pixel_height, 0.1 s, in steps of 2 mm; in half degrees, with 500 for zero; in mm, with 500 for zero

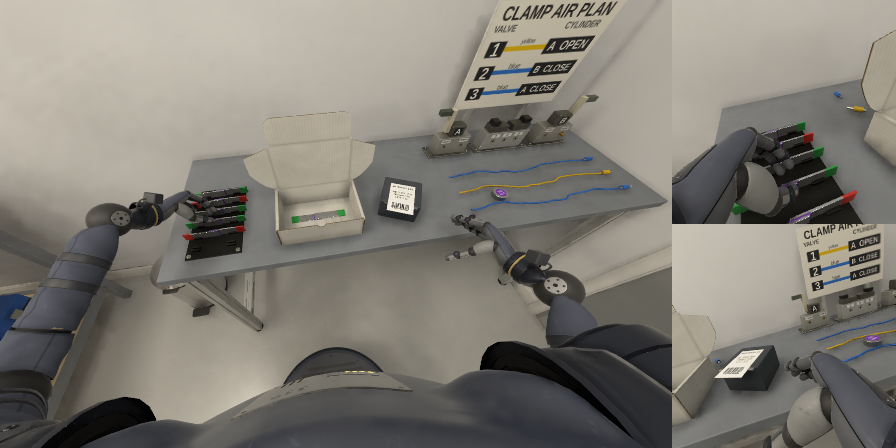R 314 507 321, -73 57 37, 33 -18 93, 96, tips 15 -12 123, 21 106 124, 4 106 125, -13 107 122, -28 104 102. L -378 529 414, 51 85 14, 17 6 -98, 18, tips 15 -30 125, 24 -63 126, 6 -63 126, -10 -40 66, -21 -39 59. Camera 1435, 0 81 58, 100 0 0

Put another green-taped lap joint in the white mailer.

R452236464500500500500 L208213453500500500501t500500500i500500500m500501500r500500501l500500500
